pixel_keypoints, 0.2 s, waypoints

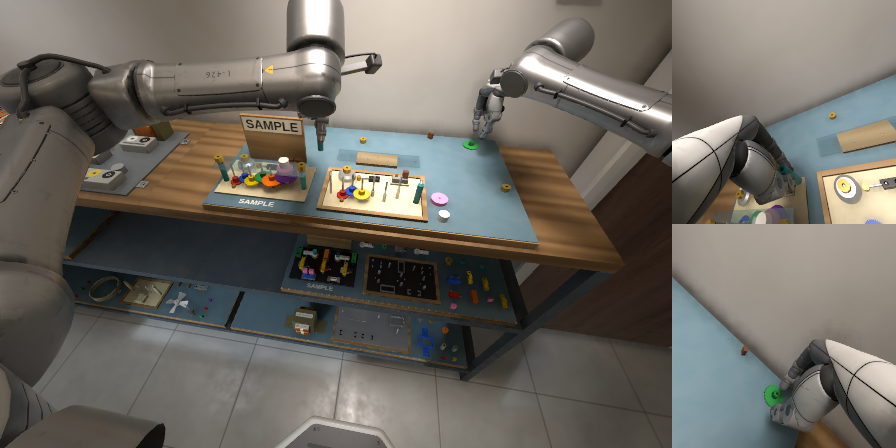R 365 -239 699, 0 68 73, -1 -73 68, 11, tips 15 31 134, 16 70 135, 7 47 80, -11 44 71. L -35 -194 586, 0 67 74, 22 72 -65, 0, tips 17 -38 133, 18 -62 135, 7 -48 68, -11 -46 61. Base. Camera 1297, 0 -68 -74

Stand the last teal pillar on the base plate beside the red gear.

R667287528650366522644355529t500500500i500500500m500500500r500500500 L489284434491382445490376440t501490496i502510496m500500500r500500500 B500500500
